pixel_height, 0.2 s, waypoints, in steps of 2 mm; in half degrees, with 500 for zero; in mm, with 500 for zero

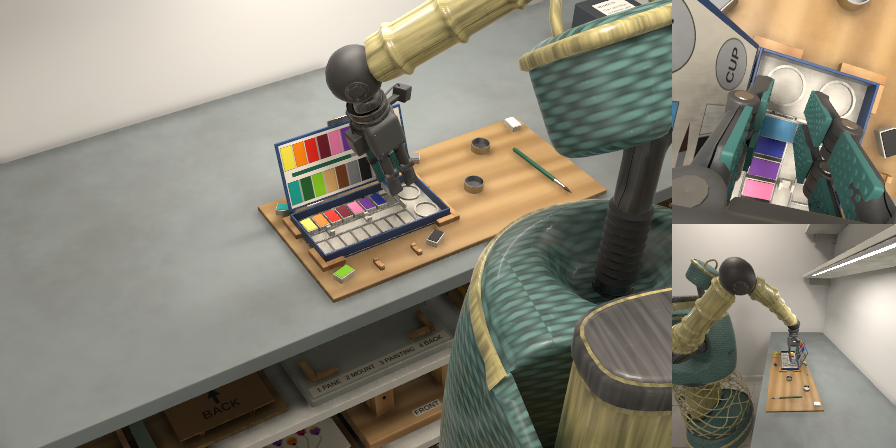R 91 999 1325, 30 94 18, 49 1 -87, 29. Camera 1827, 0 64 77, 100 1 0

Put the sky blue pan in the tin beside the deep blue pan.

R394181405500501500491
